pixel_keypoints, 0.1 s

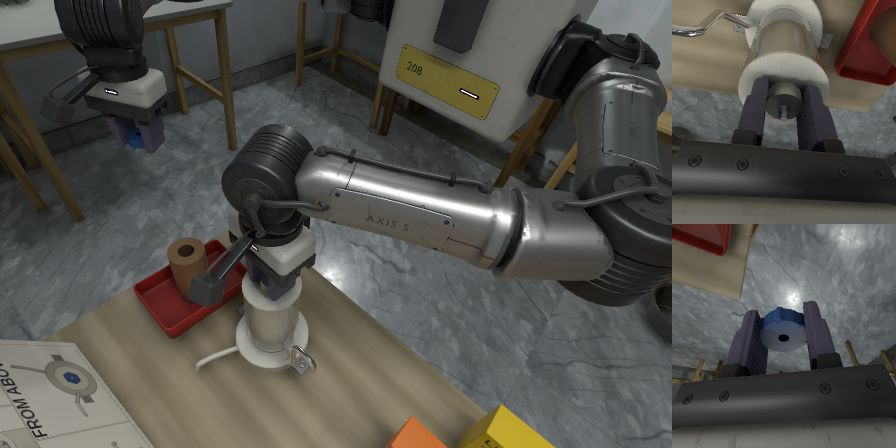R -298 -132 567, -12 68 72, -97 -23 6, 35. L -83 69 486, -12 68 72, -74 -55 39, 29. Camera 581, 12 -68 -72

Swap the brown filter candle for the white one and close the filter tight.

R281252500311371502299367498 L435482502419555508453602495
